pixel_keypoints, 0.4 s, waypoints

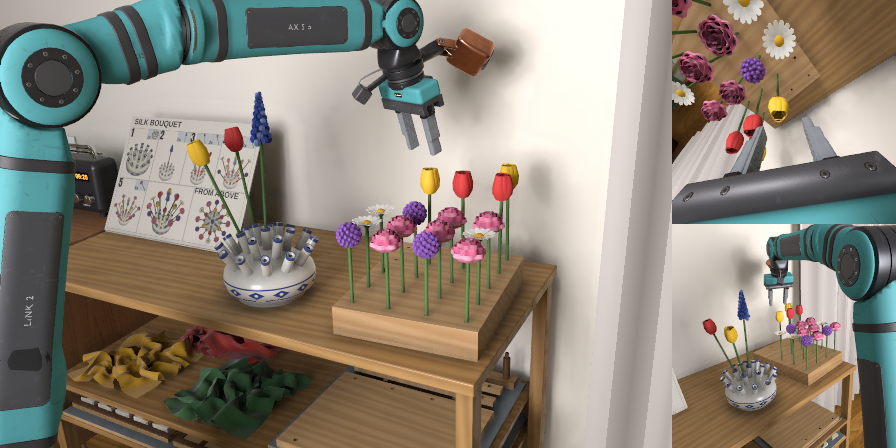R 156 -142 1228, 30 83 47, -55 -25 80, 50. Base. Camera 570, -6 -94 -34

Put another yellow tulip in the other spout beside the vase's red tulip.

R575351520604446519578434519 B500500500
